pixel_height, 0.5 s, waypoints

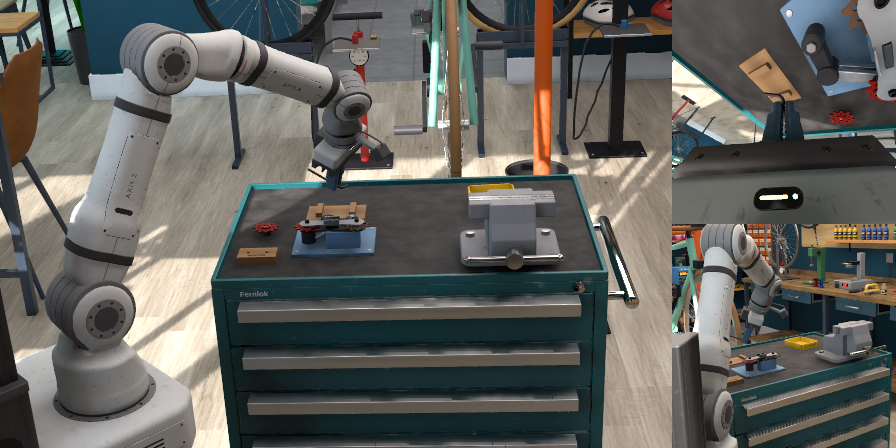R -51 762 1967, -16 88 45, -56 30 -78, 3. Base. Camera 856, -2 40 92, 100 6 0

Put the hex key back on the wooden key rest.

R339186068507460453497 B500500500
